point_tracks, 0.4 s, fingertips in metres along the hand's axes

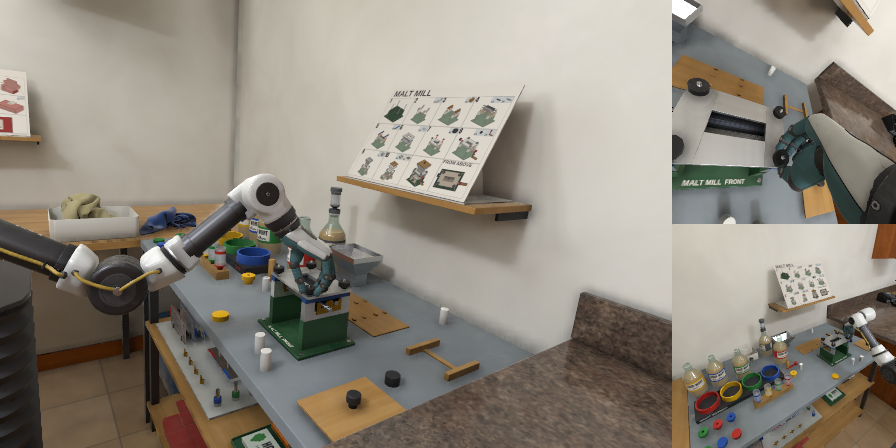R -55 131 879, -8 97 23, 98 3 20, 14, tips 6 32 123, 23 61 125, 4 62 125, -13 58 122, -28 59 109. Base. Camera 471, 8 -97 -22
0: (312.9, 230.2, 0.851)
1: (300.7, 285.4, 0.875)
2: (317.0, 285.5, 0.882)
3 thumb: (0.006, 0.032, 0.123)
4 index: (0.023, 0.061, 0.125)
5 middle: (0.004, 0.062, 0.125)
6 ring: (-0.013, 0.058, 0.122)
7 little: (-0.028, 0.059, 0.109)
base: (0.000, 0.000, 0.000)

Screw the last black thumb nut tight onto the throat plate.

0: (313.8, 230.4, 0.850)
1: (304.8, 285.4, 0.877)
2: (314.6, 286.3, 0.877)
3 thumb: (0.026, 0.072, 0.102)
4 index: (0.020, 0.040, 0.116)
5 middle: (0.004, 0.049, 0.120)
base: (0.000, 0.000, -0.001)
